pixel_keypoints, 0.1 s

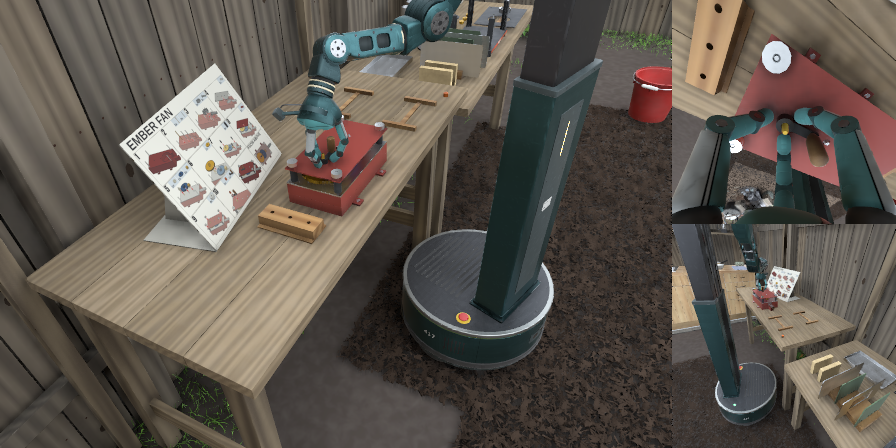R -31 -160 1144, 5 77 64, 46 -59 66, 30, tips 0 -23 152, 20 12 152, -20 12 152. Base. Camera 1543, -6 -77 -64

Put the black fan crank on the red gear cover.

R482331500480408498492390502t500498500i504502500m496502500 B500500500
